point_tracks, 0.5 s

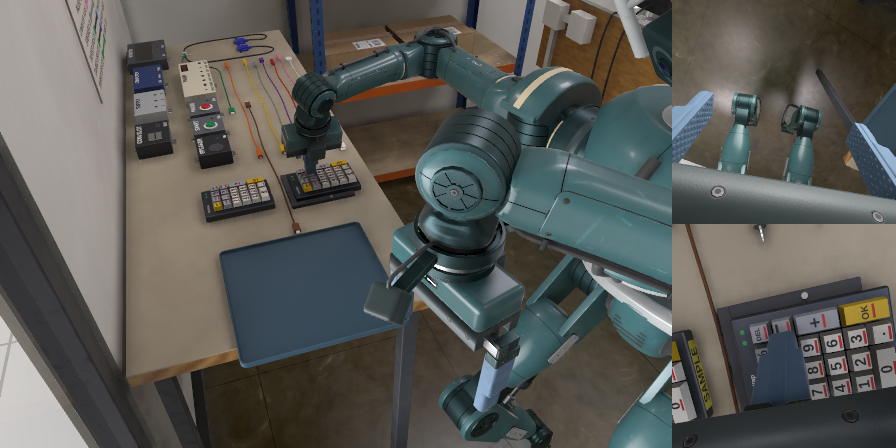R -54 -120 1119, -7 52 85, 95 -21 21, 0. L 100 118 505, 4 77 64, -53 -53 66, 110. Base. Camera 1465, -4 -77 -64
0: (311.2, 127.5, 1.016)
1: (304.6, 166.8, 1.116)
2: (313.8, 165.0, 1.121)
10: (454.2, 255.4, 0.428)
11: (398.9, 304.3, 0.548)
12: (490.0, 399.2, 0.462)
base: (0.000, 0.000, 0.000)

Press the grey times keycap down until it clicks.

0: (310.9, 127.1, 1.017)
1: (304.1, 166.8, 1.117)
2: (314.9, 164.6, 1.122)
10: (451.6, 255.3, 0.430)
11: (397.3, 304.4, 0.550)
12: (487.8, 398.7, 0.463)
